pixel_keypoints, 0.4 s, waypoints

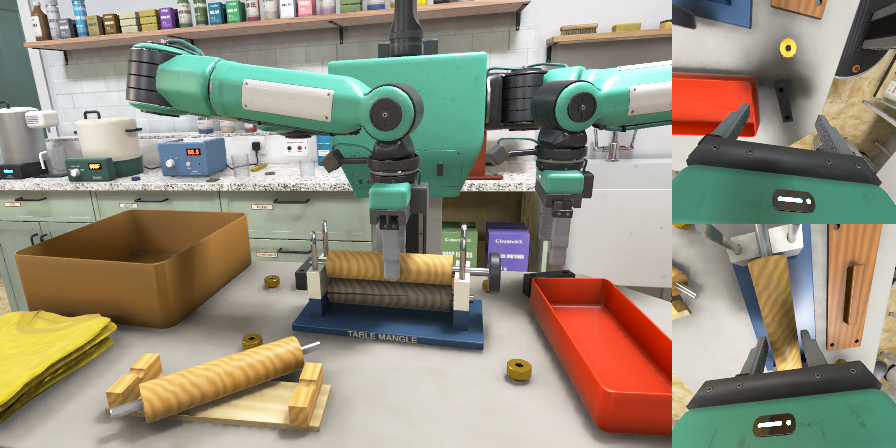R 84 54 649, 5 95 30, 27 -30 91, 49. L 335 31 711, 5 95 29, 27 -30 92, 97. Base. Camera 334, -5 -96 -29

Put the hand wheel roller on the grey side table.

R556437502554575502561546502 L720415500 B500500500
